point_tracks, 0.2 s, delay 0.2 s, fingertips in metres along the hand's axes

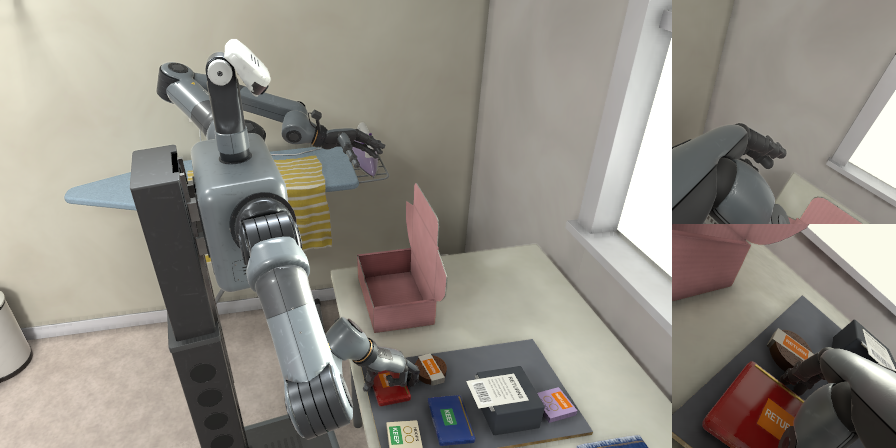R 130 388 1262, 6 84 53, 98 -15 13, 94, tips 17 -9 123, 29 102 125, 6 102 125, -13 40 67. L 91 -196 1469, 71 68 -18, -61 47 -64, 96, tips 17 13 122, 29 -106 123, 6 -107 125, -18 -107 121. Base. Camera 1034, -5 -85 -53
0: (387.6, 346.1, 1.198)
1: (365.4, 385.5, 1.255)
2: (410.4, 376.7, 1.269)
3 thumb: (0.017, -0.009, 0.123)
4 index: (0.029, 0.102, 0.125)
5 middle: (0.006, 0.102, 0.125)
6 ring: (-0.013, 0.040, 0.067)
10: (337.1, 127.2, 1.490)
11: (355.1, 162.3, 1.432)
12: (378.2, 146.9, 1.506)
13 thumb: (0.017, 0.013, 0.122)
14 index: (0.029, -0.106, 0.123)
15 middle: (0.006, -0.107, 0.125)
16 ring: (-0.018, -0.107, 0.121)
base: (0.000, 0.000, 0.000)

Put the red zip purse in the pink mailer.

0: (387.9, 346.0, 1.198)
1: (367.8, 384.9, 1.255)
2: (408.0, 377.2, 1.268)
3 thumb: (0.017, 0.001, 0.123)
4 index: (0.028, 0.094, 0.125)
5 middle: (0.006, 0.094, 0.125)
6 ring: (-0.013, 0.039, 0.067)
10: (337.3, 127.3, 1.491)
11: (355.2, 162.4, 1.432)
12: (378.3, 146.9, 1.506)
